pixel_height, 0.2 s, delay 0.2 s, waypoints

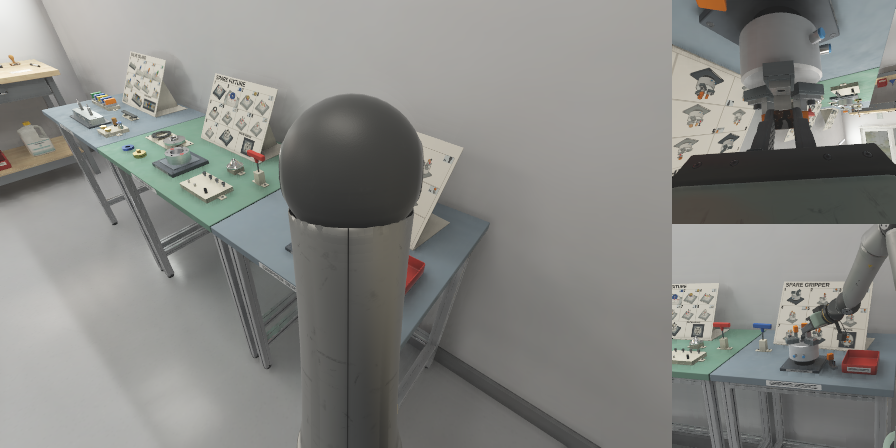R -30 460 651, -30 53 79, -94 0 -35, 21. Camera 607, 0 61 79, 100 0 0

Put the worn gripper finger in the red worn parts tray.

R331199184499500499479
